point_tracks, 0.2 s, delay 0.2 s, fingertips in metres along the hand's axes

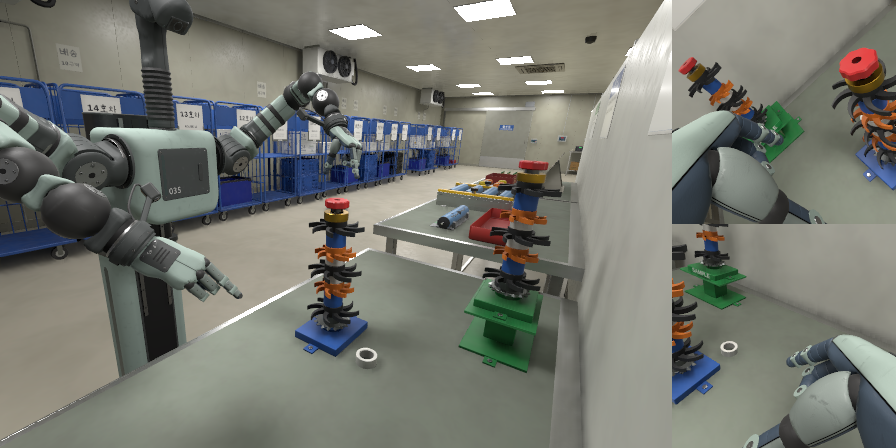R -193 97 510, 25 61 76, 89 17 -43, 61, tips 13 -11 103, 13 89 104, 5 37 62, -8 34 55. L 14 -127 803, -16 98 11, -79 -19 58, 59, tips 13 10 103, 13 -86 105, 5 -36 62, -8 -34 55. Base. Camera 437, 4 -96 -27
0: (161.9, 242.2, 0.419)
1: (193.6, 278.9, 0.527)
2: (231.2, 292.0, 0.492)
3 thumb: (0.013, -0.011, 0.103)
4 index: (0.013, 0.089, 0.104)
5 middle: (0.005, 0.037, 0.062)
6 ring: (-0.008, 0.034, 0.055)
10: (348.8, 122.2, 0.791)
11: (328.4, 170.0, 0.826)
12: (353.9, 173.2, 0.781)
13 thumb: (0.013, 0.010, 0.103)
14 index: (0.013, -0.086, 0.105)
15 middle: (0.005, -0.036, 0.062)
16 ring: (-0.008, -0.034, 0.055)
base: (0.000, 0.000, 0.000)

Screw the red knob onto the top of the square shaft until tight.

done
